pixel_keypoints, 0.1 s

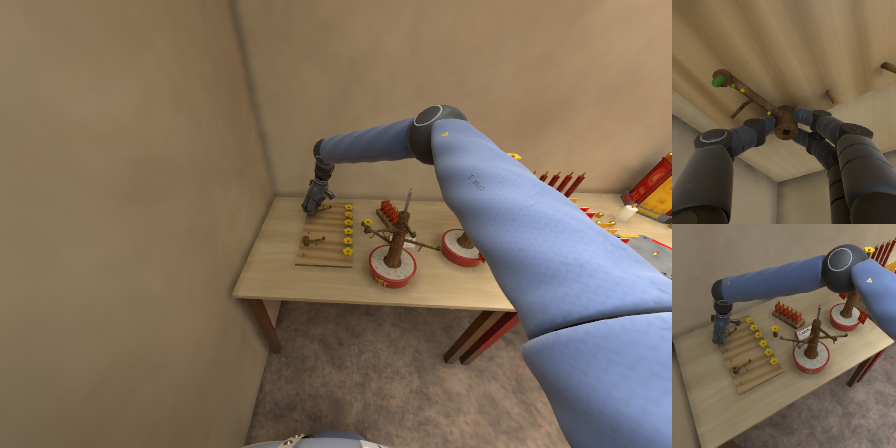R -112 -74 1099, -26 61 75, -60 50 -62, 20, tips 0 -21 176, 15 22 177, -15 21 178. Base. Head 3 41. Camera 720, 0 -75 -66

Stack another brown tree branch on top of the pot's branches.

R482440473478466471476470479t500509497i500494498m500492497 B500500500
